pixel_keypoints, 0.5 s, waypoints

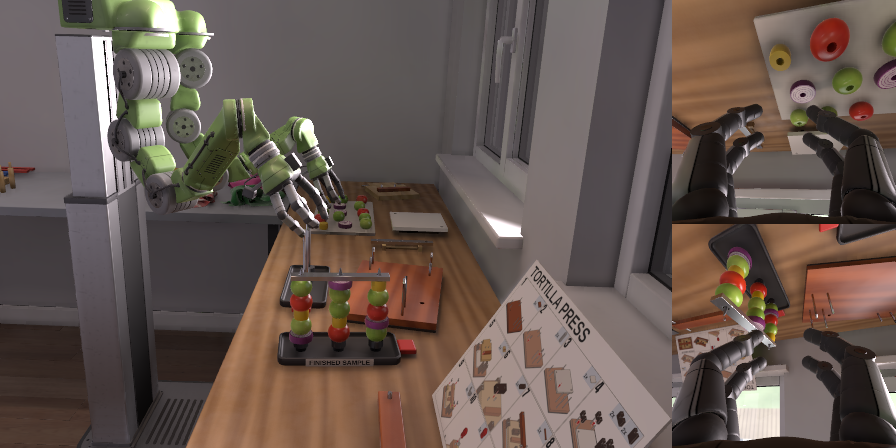R -50 -4 1170, 57 82 7, 28 -27 92, 44, tips 18 -30 147, 18 30 147, -18 30 146, -18 -30 147. L -3 -79 1881, 46 88 16, 20 -28 94, 48, tips 19 32 147, 18 -32 147, -18 -32 147, -18 32 147. Base. Camera 585, 2 -96 -29

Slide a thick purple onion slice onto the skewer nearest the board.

R441423500469503498480488502t500500500i500500500m500500500r500500500 L482409532494450546502455555t500500500i500500500m500499500r500500500
